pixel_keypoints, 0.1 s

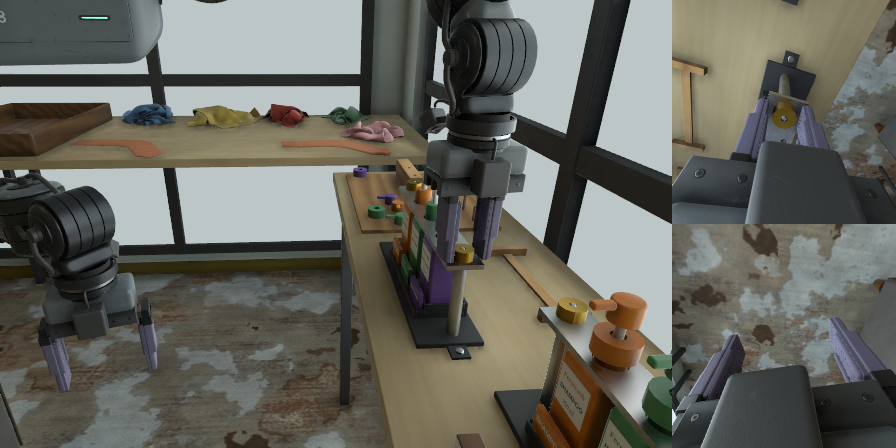R -300 188 596, -1 92 40, -93 14 -34, 94. L 149 27 526, -1 92 40, -98 7 -17, 34. Base. Camera 1163, 1 -92 -40

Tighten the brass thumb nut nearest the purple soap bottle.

R255594500 L639382500612535503640531497
